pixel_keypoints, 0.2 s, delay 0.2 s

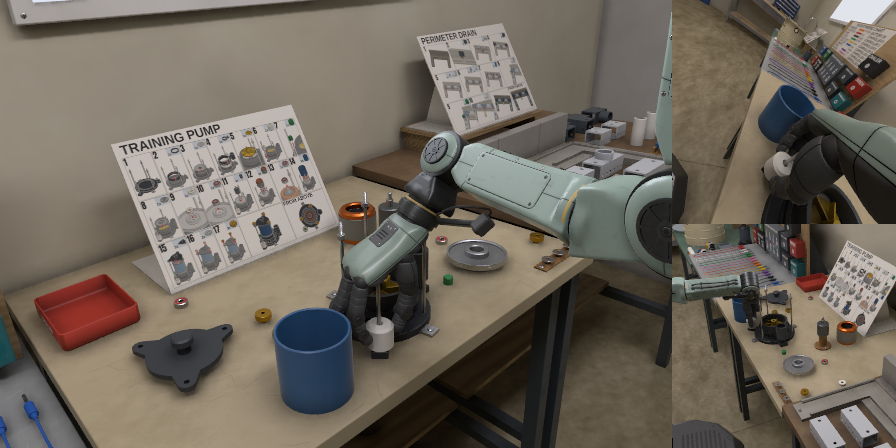R 66 151 810, 4 92 40, -93 18 -32, 34, tips 20 30 149, 31 84 150, 8 83 149, -14 52 68. Base. Camera 516, -6 -91 -40

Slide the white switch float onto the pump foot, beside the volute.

R543544499559646499529658501t500499500i501500500m500501500r500500500 B500500500
